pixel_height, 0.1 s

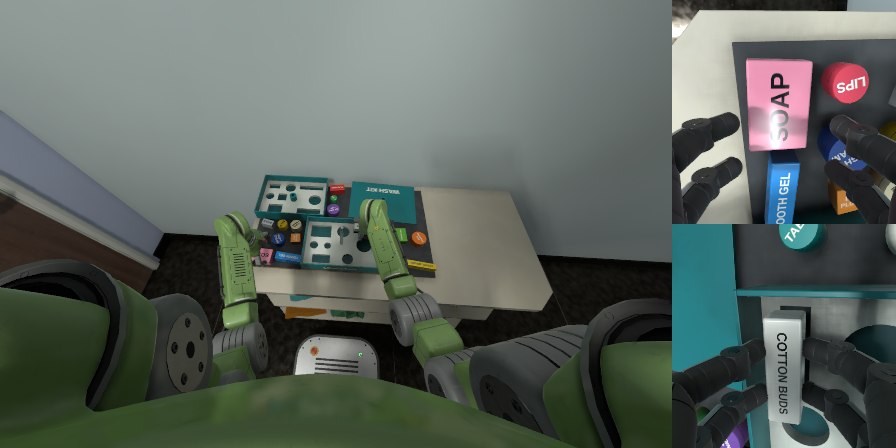R 120 791 473, 2 93 36, -6 36 -93, 22, tips 18 -18 146, 18 19 146, -18 19 146, -18 -19 146. L -281 780 358, 2 98 17, 11 -17 98, 63, tips 18 40 146, 18 -39 146, -18 -39 146, -18 39 146. Base. Camera 864, 0 85 52, 100 0 0

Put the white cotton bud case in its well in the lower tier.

R364226066498500499485t500510497i500485495m500486495r500513495 L261250083t500499500i500499500m500500500r500500500 B500500500
